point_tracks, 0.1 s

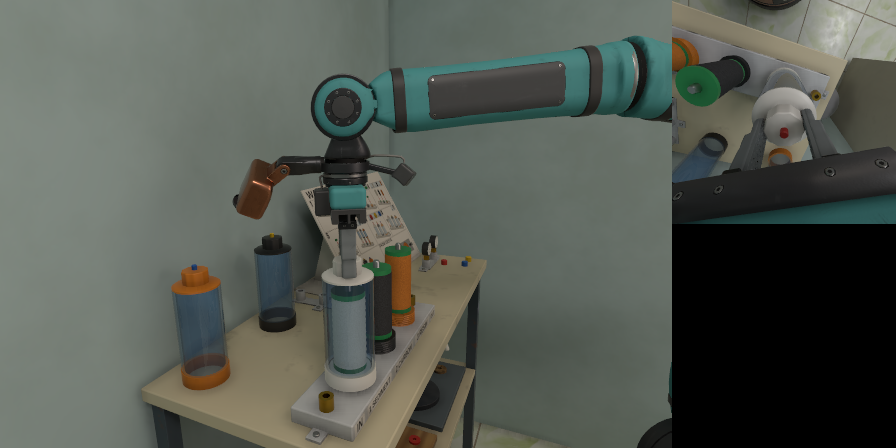R 17 59 638, 3 97 23, 4 23 -97, 43. Camera 421, -3 -97 -23
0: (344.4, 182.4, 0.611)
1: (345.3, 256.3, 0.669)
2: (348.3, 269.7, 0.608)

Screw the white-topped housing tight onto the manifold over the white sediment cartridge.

0: (343.9, 182.7, 0.611)
1: (355.5, 258.1, 0.660)
2: (336.5, 268.1, 0.617)
